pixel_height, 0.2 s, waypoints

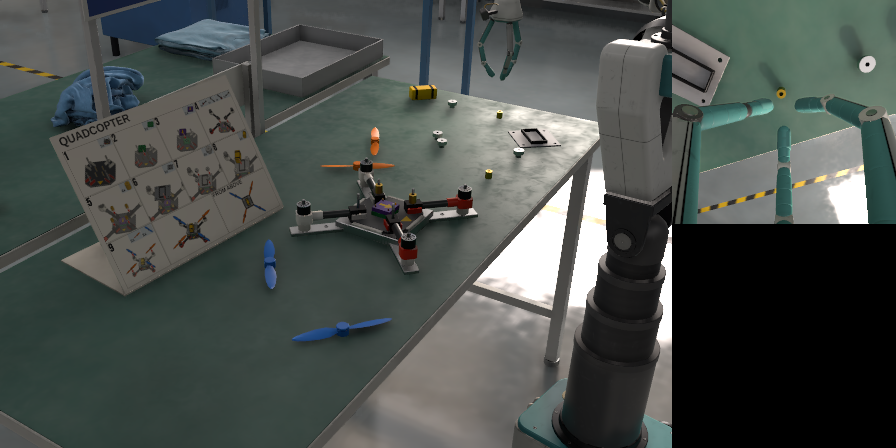R 432 692 2056, 0 100 0, -12 0 99, 28, tips 0 -20 199, 17 10 199, -18 10 200. Base. Camera 817, 0 49 87, 100 0 0

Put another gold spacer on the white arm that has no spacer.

R499073125500500500501t500500500i500500500m500500500 B501503490
